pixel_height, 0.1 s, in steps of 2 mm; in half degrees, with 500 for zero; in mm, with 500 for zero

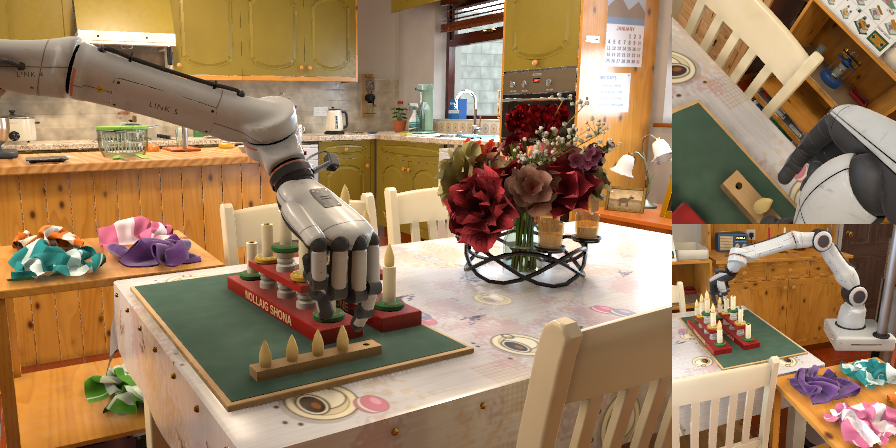R 5 285 868, -1 100 0, 69 1 -73, 24, tips 21 35 176, 22 98 178, 9 62 105, -14 58 94, -30 55 85. Camera 1136, 0 18 98, 100 1 0

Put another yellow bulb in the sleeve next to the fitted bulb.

R341325415500500500501t500500500i500500500m500500500r500500500l500500500
